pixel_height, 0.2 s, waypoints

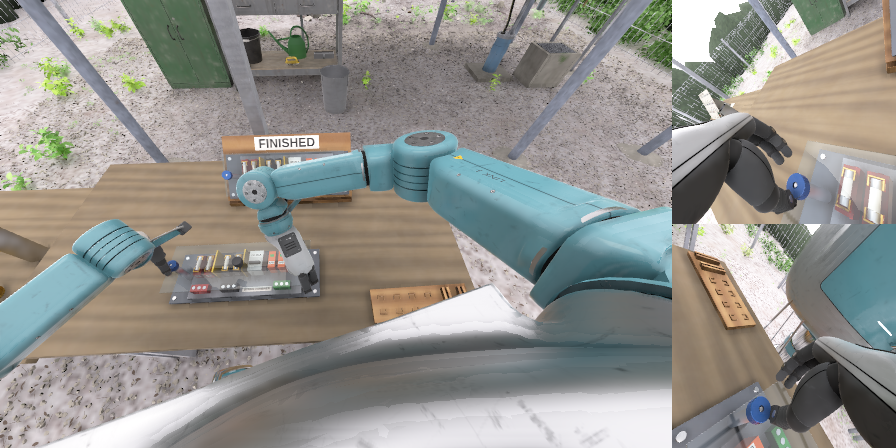R -73 498 193, 0 100 0, 46 0 -89, 32, tips 10 25 123, 22 72 125, 4 72 125. L -413 501 222, -1 100 -2, 84 0 -54, 39, tips 1 -18 123, 22 -72 125, 4 -72 126. Base. Head -18 57. Camera 588, 0 84 55, 100 0 0

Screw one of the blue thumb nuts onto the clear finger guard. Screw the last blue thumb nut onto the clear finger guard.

R303267089500500500508t502492501i500499500m500500500 L168257089502499500478t530478497i500500500m500500500
